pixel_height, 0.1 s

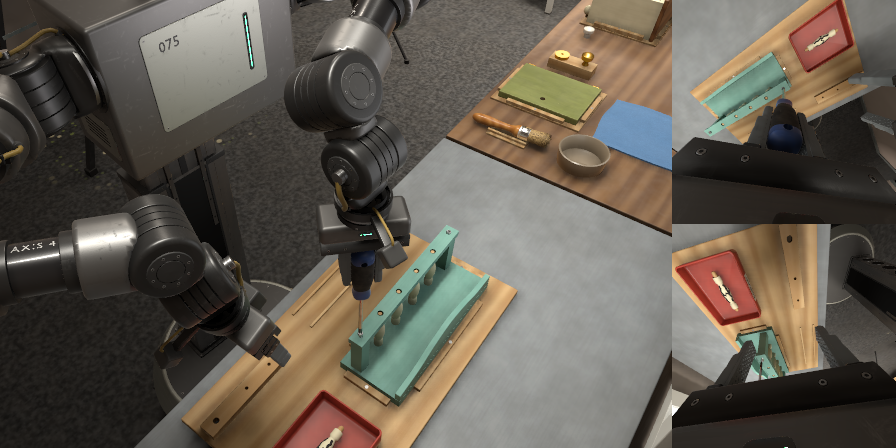R -125 721 441, 19 95 25, -79 0 61, 84. L 22 639 493, 0 100 0, -99 0 -14, 32. Base. Camera 925, -1 74 67, 100 2 0

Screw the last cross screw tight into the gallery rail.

R256338204 L361272286500445500468
